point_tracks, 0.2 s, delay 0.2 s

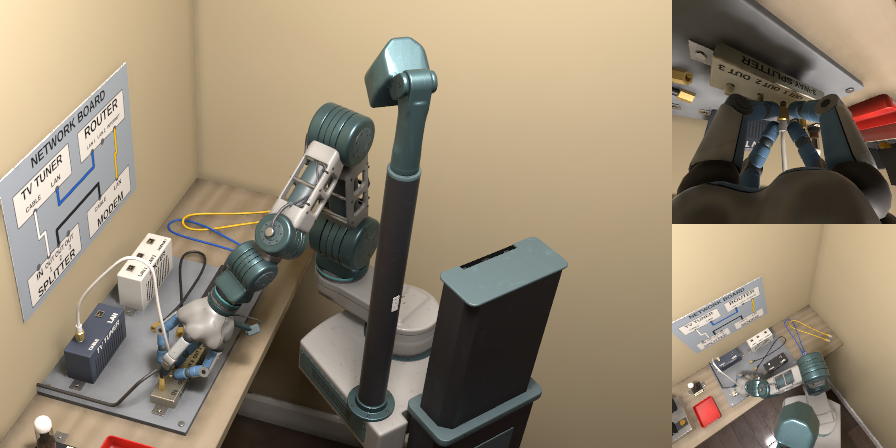R -307 263 1674, -61 72 33, -30 18 -94, 21, tips 0 -20 156, 21 0 157, 0 20 157, -19 0 157. Base. Camera 1312, 7 -79 -61
0: (207.1, 319.4, 1.634)
1: (176.3, 359.7, 1.693)
2: (165.8, 366.8, 1.655)
3: (0.000, -0.020, 0.156)
4: (0.021, 0.000, 0.157)
5: (0.000, 0.020, 0.157)
6: (-0.019, 0.000, 0.157)
base: (0.000, 0.000, 0.000)

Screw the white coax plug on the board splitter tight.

0: (188.0, 301.8, 1.668)
1: (166.8, 358.8, 1.695)
2: (173.4, 366.4, 1.657)
4: (0.022, 0.000, 0.157)
5: (0.000, 0.021, 0.156)
6: (-0.022, 0.000, 0.157)
base: (0.000, 0.000, 0.001)
